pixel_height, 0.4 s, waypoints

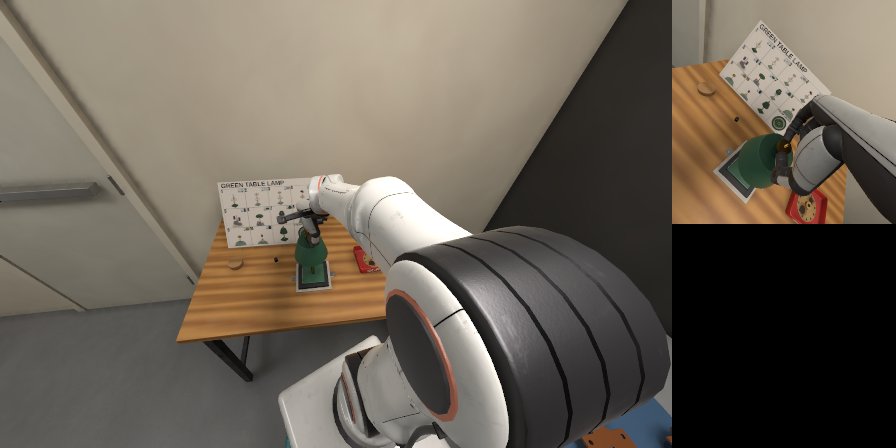R -89 555 535, -1 100 0, -37 0 93, 10, tips 24 44 154, 25 87 156, 9 64 89, -14 61 79, -31 59 72. Camera 797, 0 68 73, 100 0 0

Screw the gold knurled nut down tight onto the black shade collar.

R309235243500528499490t501505498i501494498m500499500r500500500l501500500
